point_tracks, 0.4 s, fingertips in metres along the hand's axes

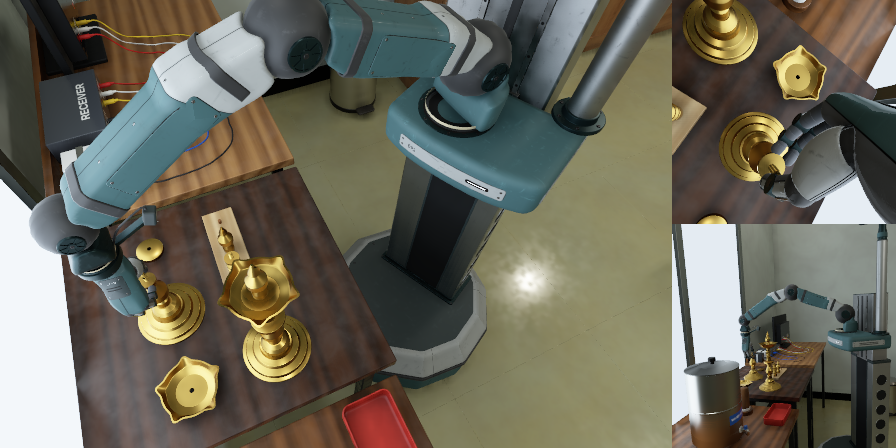R -329 99 764, -16 -4 99, 20 98 7, 21, tips 15 27 124, 21 64 125, 4 63 125. Base. Camera 855, 1 -56 -83
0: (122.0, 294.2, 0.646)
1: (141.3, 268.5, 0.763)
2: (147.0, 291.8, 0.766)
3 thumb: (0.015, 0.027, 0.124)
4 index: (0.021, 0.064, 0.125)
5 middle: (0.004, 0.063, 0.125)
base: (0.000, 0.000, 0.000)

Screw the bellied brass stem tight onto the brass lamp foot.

0: (77.1, 285.0, 0.654)
1: (143.6, 273.3, 0.763)
2: (137.0, 286.1, 0.767)
3 thumb: (0.017, 0.034, 0.122)
4 index: (0.021, 0.060, 0.124)
5 middle: (0.005, 0.059, 0.124)
